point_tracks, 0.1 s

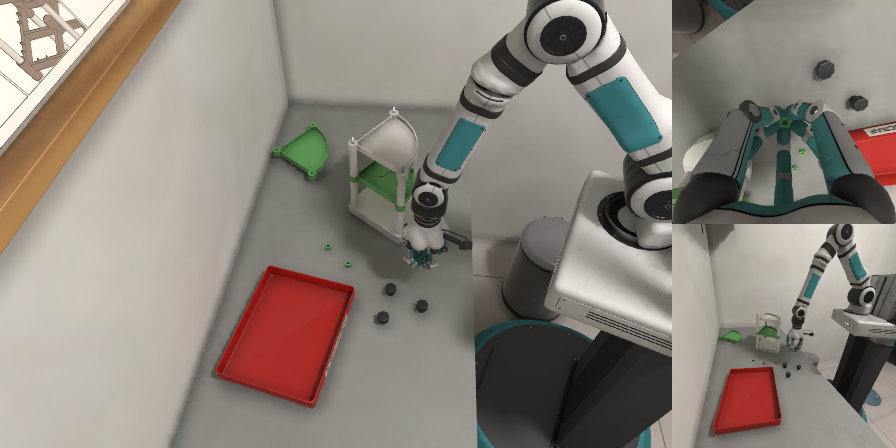R 210 83 1221, 6 64 77, -100 6 3, 12, tips 0 -14 146, 14 -5 146, 9 12 146, -8 11 145, -12 -4 145. Base. Camera 1110, -5 -64 -77
0: (425.2, 225.8, 1.129)
1: (428.0, 256.7, 1.221)
2: (414.7, 257.5, 1.222)
3: (0.000, -0.014, 0.146)
4: (0.014, -0.005, 0.146)
5: (0.009, 0.012, 0.146)
6: (-0.008, 0.011, 0.145)
7: (-0.012, -0.004, 0.145)
base: (0.000, 0.000, 0.000)

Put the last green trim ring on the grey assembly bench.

0: (423.3, 239.6, 1.169)
1: (423.4, 268.7, 1.261)
2: (415.3, 269.1, 1.261)
3: (0.000, -0.004, 0.140)
4: (0.001, -0.001, 0.138)
5: (0.002, 0.000, 0.138)
6: (0.000, 0.000, 0.138)
7: (-0.003, 0.000, 0.140)
